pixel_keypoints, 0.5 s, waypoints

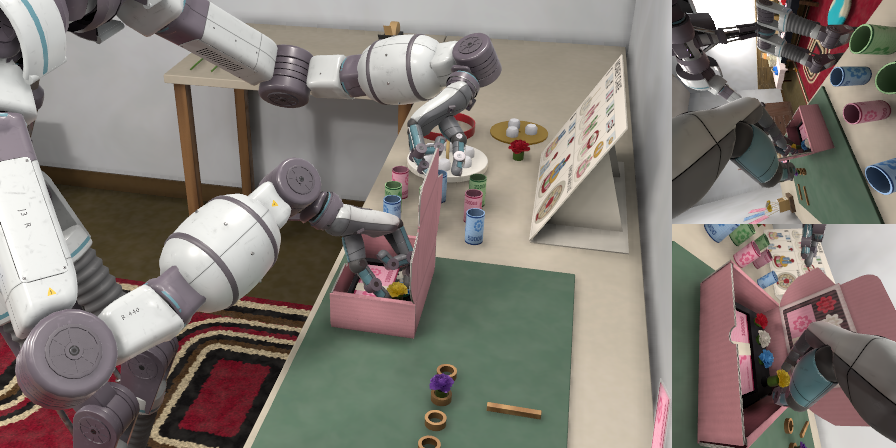R 100 104 1452, 39 92 7, 83 -39 39, 18, tips 22 31 153, 23 84 155, 9 55 90. L 201 -105 1615, 16 90 -41, 98 -11 15, 17, tips 22 -32 153, 23 -84 155, 9 -54 93. Base. Camera 900, -2 -87 -50

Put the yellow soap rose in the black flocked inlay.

R531507506551608508566596506t499502500i500499500m500500500 L592336500613415500596417500t500500500i500500500m499500500 B500500500
